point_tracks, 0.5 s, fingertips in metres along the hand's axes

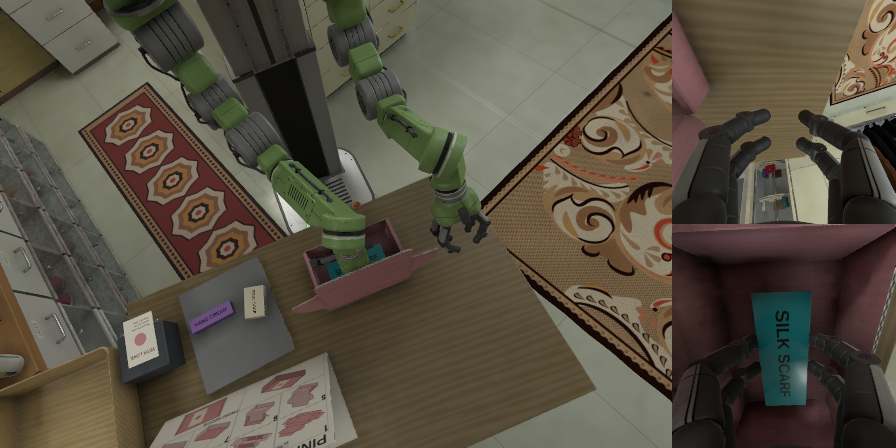R 46 104 876, 13 37 92, -34 -86 39, 53, tips 18 -35 146, 18 34 146, -18 34 146, -18 -34 146. L 284 31 778, 39 62 68, 89 -45 -10, 30, tips 18 23 147, 18 -23 146, -18 -23 146, -18 23 147. Base. Camera 1771, -13 -37 -92
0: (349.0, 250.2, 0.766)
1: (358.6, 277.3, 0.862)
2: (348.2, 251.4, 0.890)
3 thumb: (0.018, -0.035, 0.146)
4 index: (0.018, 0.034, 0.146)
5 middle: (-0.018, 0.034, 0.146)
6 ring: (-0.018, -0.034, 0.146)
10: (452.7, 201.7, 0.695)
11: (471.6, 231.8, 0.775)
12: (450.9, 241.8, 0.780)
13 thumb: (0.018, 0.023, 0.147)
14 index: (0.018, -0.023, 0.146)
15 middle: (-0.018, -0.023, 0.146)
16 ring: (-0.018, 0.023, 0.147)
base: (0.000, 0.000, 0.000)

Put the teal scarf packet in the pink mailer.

0: (349.3, 252.8, 0.783)
1: (359.3, 280.2, 0.878)
2: (348.3, 252.8, 0.909)
3 thumb: (0.018, -0.038, 0.147)
4 index: (0.018, 0.037, 0.147)
5 middle: (-0.018, 0.038, 0.146)
6 ring: (-0.018, -0.038, 0.147)
10: (452.7, 201.8, 0.696)
11: (471.6, 231.8, 0.775)
12: (450.9, 241.8, 0.780)
13 thumb: (0.018, 0.024, 0.147)
